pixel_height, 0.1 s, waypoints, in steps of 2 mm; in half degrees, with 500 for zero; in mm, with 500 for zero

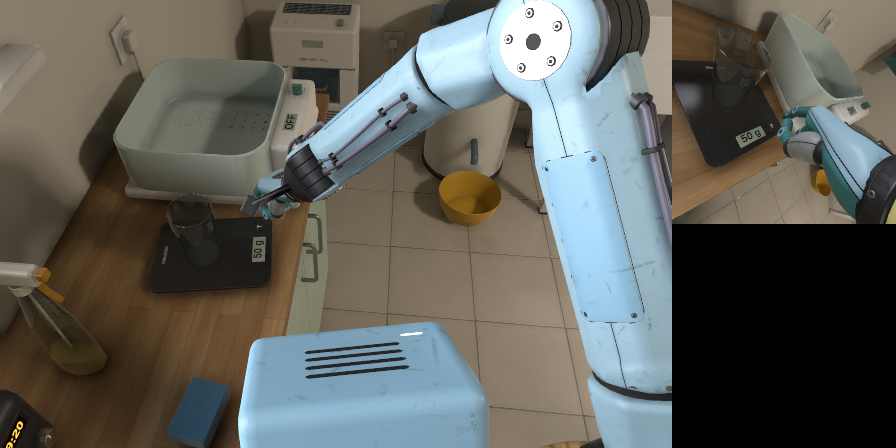R -110 713 633, 0 100 0, -59 0 81, 0, tips 32 78 95, 29 109 121, 5 41 64, -10 38 59, -22 38 55. Camera 1598, -1 75 66, 100 1 0

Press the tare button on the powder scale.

R281208465500500501500t501500500i501500500m500500500r500500501l500499500
